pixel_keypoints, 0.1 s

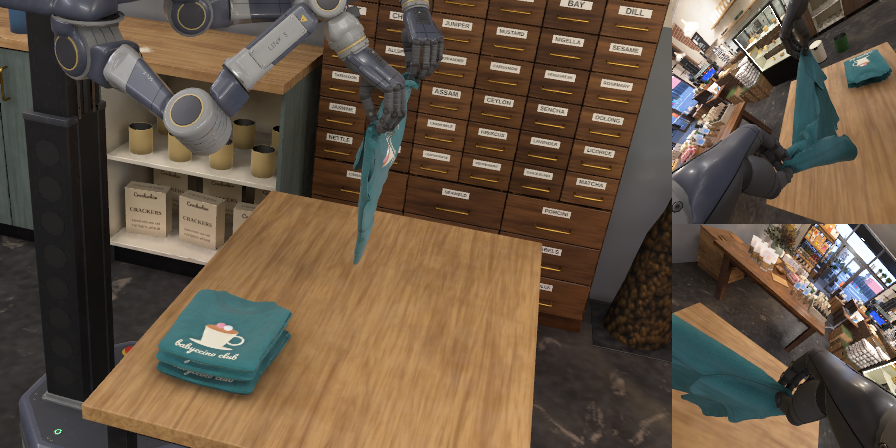R 77 -183 1419, -8 89 44, 96 18 -19, 2, tips 16 42 121, 20 59 125, 4 59 124, -13 55 122, -28 56 109. L 166 -330 1723, -9 90 43, -30 -44 85, 0, tips 15 -43 122, 21 -58 125, 4 -54 124, -12 -52 122, -27 -53 109. Base. Camera 1642, 9 -89 -44

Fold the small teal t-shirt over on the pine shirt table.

R550234493539332493547334494t501514494i500489496m501496499r500500500l500500500 L582179494t503484493i500513495m500503499r500500500l500499500 B500500500
